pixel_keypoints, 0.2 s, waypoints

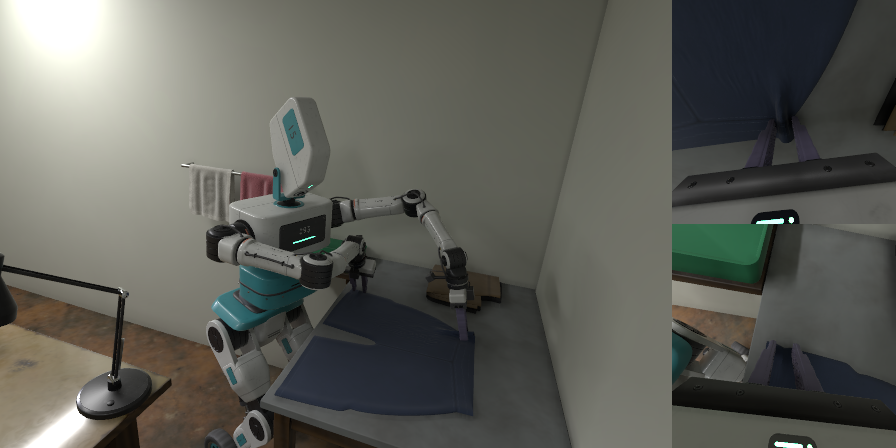R 91 245 1561, 11 67 73, 95 16 -29, 30. L 414 353 1315, 19 95 23, 32 -28 90, 30. Base. Camera 751, 6 -94 -32

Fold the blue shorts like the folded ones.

R520567500517594499528597501 L622613501626657498626667505 B500500500
